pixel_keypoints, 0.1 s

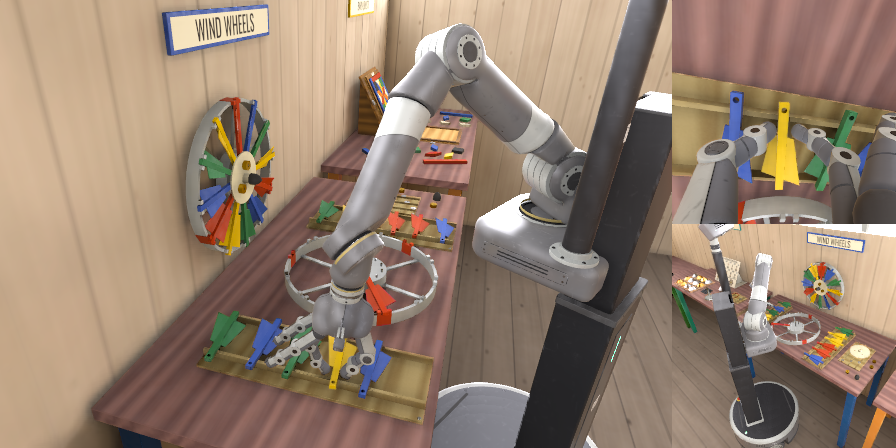R -1 281 931, -11 88 46, -98 -17 9, 19, tips 0 -22 176, 30 123 159, 0 20 178, -30 124 157. Base. Camera 1520, 2 -89 -46

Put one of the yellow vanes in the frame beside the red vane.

R507640501507714501491709500t500500500i500503497m500500500r500500501 B500500500
